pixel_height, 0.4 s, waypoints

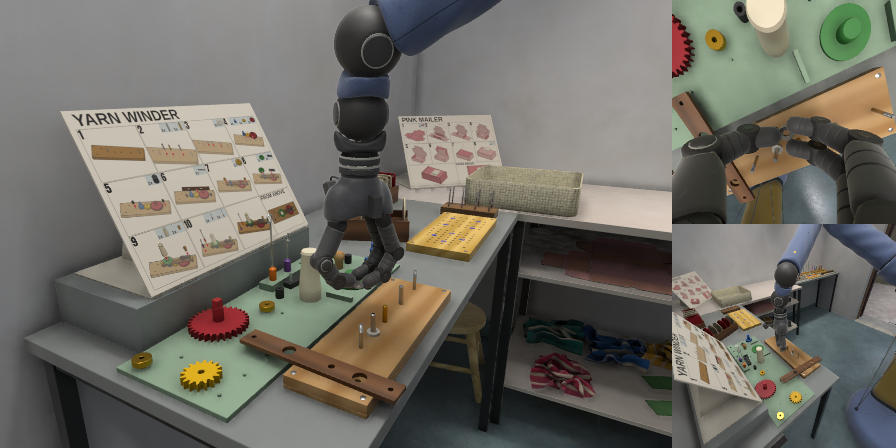R 32 298 648, -1 100 0, 85 1 53, 5, tips 0 -15 158, 15 12 160, -15 13 160. Base. Camera 373, 0 29 96, 100 0 0

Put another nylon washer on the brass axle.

R382292070500527499496t500503499i500499500m500497499 B500500500
